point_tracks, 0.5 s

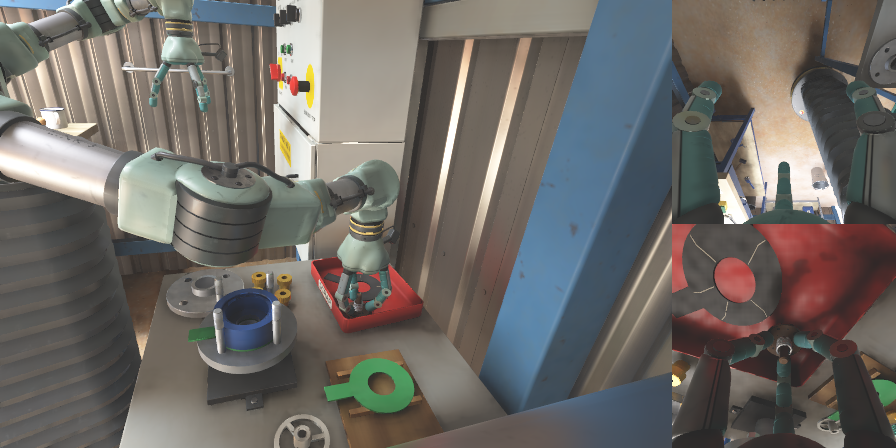R 44 152 688, -6 90 43, 27 43 -86, 29, tips 0 -23 146, 19 11 146, -20 11 146. L -378 -312 908, -5 90 43, 71 34 -62, 142, tips 0 82 147, 71 -41 147, -71 -41 147. Base. Camera 462, 5 -90 -43
0: (363.1, 247.2, 0.636)
1: (353.6, 293.5, 0.708)
2: (361.7, 309.0, 0.667)
3: (0.000, -0.023, 0.146)
4: (0.019, 0.011, 0.146)
5: (-0.020, 0.011, 0.146)
10: (181.2, 49.4, 0.856)
11: (202.5, 105.6, 0.858)
12: (174.2, 97.6, 0.959)
13: (0.000, 0.082, 0.147)
14: (0.071, -0.041, 0.147)
15: (-0.071, -0.041, 0.147)
base: (0.000, 0.000, 0.000)

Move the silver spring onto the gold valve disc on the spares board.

0: (363.2, 247.3, 0.636)
1: (354.5, 295.2, 0.704)
2: (360.9, 307.2, 0.671)
3: (0.000, -0.018, 0.146)
4: (0.014, 0.008, 0.147)
5: (-0.016, 0.009, 0.146)
10: (181.2, 49.4, 0.856)
11: (202.4, 105.6, 0.858)
12: (174.2, 97.6, 0.958)
